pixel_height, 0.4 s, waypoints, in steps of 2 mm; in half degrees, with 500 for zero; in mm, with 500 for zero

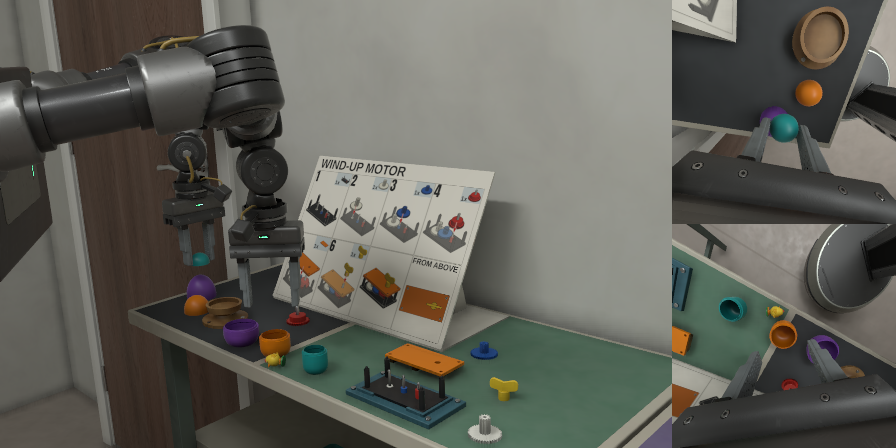R -123 375 1081, 0 100 0, -100 0 8, 65. L -291 377 1360, 0 100 0, -76 0 -65, 38. Camera 1271, -1 23 97, 100 6 0

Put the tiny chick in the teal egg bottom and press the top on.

R273332419500500500500 L198255447500500500494
